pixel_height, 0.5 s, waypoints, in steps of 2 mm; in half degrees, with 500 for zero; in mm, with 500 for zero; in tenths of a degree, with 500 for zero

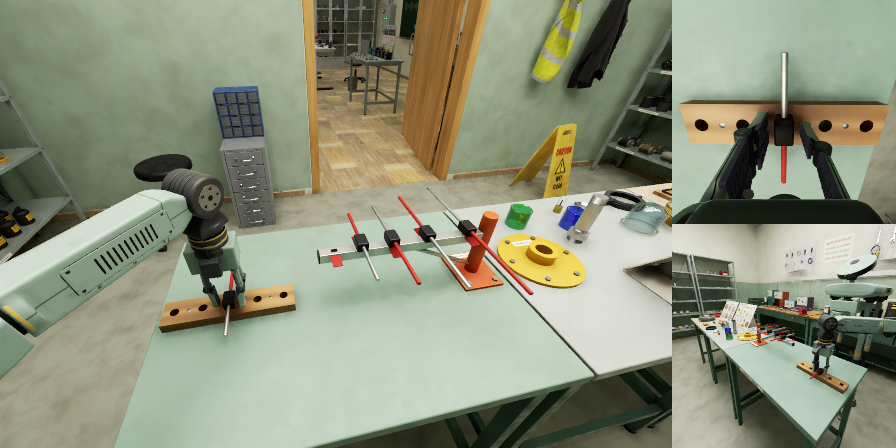R -225 470 396, 0 100 0, -98 0 -21, 40. Base. Camera 1295, 0 58 81, 100 0 0

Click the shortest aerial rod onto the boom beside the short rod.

R227295413500500500460 B500500500
